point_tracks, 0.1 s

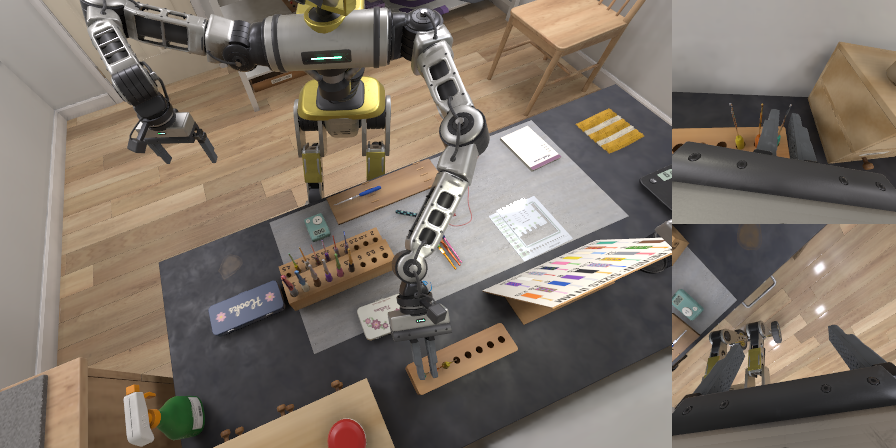R -359 -163 796, 10 48 87, -99 0 12, 110. L 179 289 638, 17 99 -2, -99 17 2, 14. Base. Camera 835, -10 -48 -87
0: (161.0, 119.4, 0.691)
1: (214.0, 155.9, 0.789)
2: (164.0, 156.9, 0.804)
10: (415.6, 309.4, 0.641)
11: (417.4, 371.3, 0.639)
12: (434.7, 368.5, 0.638)
base: (0.000, 0.000, 0.000)

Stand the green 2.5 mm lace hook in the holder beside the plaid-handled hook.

0: (161.0, 119.3, 0.691)
1: (214.0, 155.8, 0.789)
2: (164.1, 156.8, 0.804)
10: (415.7, 309.0, 0.641)
11: (421.1, 370.3, 0.639)
12: (431.2, 368.7, 0.638)
